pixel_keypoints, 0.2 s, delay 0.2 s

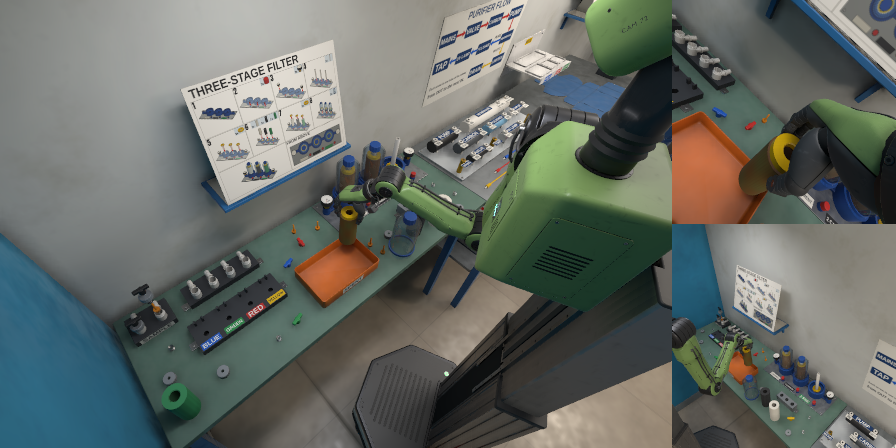R 41 -24 1072, -4 64 77, -82 -45 34, 49, tips 15 14 124, 24 78 125, 6 78 125, -10 42 56. Base. Camera 1010, 3 -64 -77

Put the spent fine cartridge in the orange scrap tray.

R517460532521505532507493527t502529493i498484497m499485496r500500500
